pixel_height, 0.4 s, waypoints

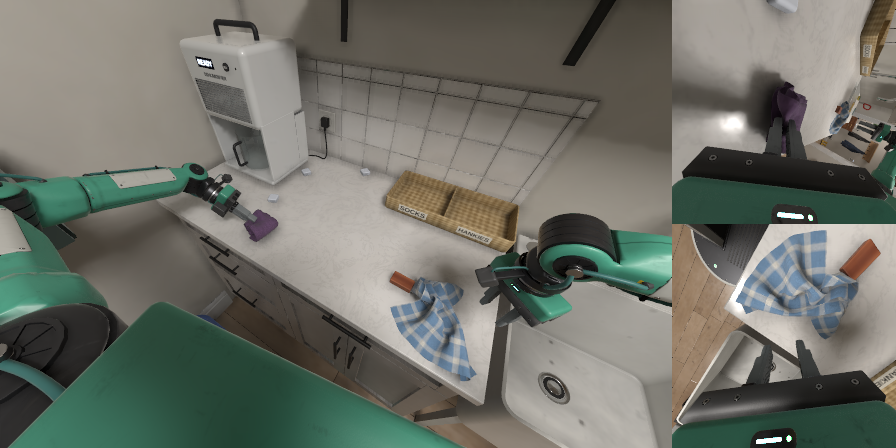R 321 453 193, 0 100 1, -27 -1 96, 35. L -279 536 534, 74 65 -19, 62 -76 -18, 7. Base. Head 22 46. Camera 576, 0 72 69, 100 0 0

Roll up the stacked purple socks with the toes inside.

R494309123500500500500 L250218045500500500519 B500500500 E499500
